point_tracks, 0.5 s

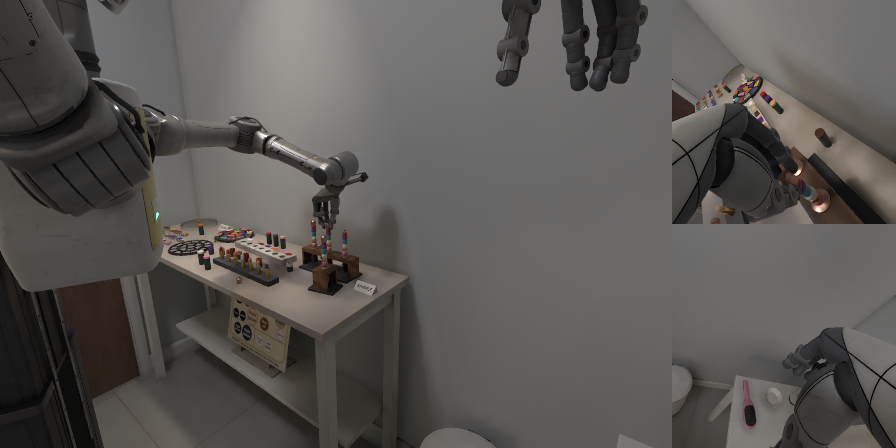R 198 -141 333, 2 96 27, 91 -13 40, 104, tips 9 -10 133, 25 112 135, 7 113 135, -11 113 131. L -25 2 1195, 3 96 27, 59 20 -78, 10, tips 17 -39 133, 26 -65 135, 7 -65 135, -11 -43 69. Base. Camera 1298, -2 -96 -27
0: (567.1, -80.9, 0.300)
1: (498.9, 70.0, 0.309)
2: (588.4, 74.6, 0.358)
3: (0.009, -0.010, 0.133)
4: (0.025, 0.112, 0.135)
5: (0.007, 0.113, 0.135)
6: (-0.011, 0.113, 0.131)
10: (326.3, 188.3, 1.163)
11: (330.1, 224.5, 1.183)
12: (325.0, 222.7, 1.207)
13: (0.017, -0.039, 0.133)
14: (0.026, -0.065, 0.135)
15: (0.007, -0.065, 0.135)
16: (-0.011, -0.043, 0.069)
base: (0.000, 0.000, 0.000)

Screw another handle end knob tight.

0: (567.5, -80.8, 0.300)
1: (499.4, 70.1, 0.308)
2: (588.9, 74.6, 0.357)
10: (325.8, 188.3, 1.163)
11: (326.4, 224.4, 1.186)
12: (327.9, 222.8, 1.205)
13: (0.017, -0.053, 0.129)
14: (0.024, -0.056, 0.132)
15: (0.006, -0.056, 0.132)
16: (-0.011, -0.044, 0.063)
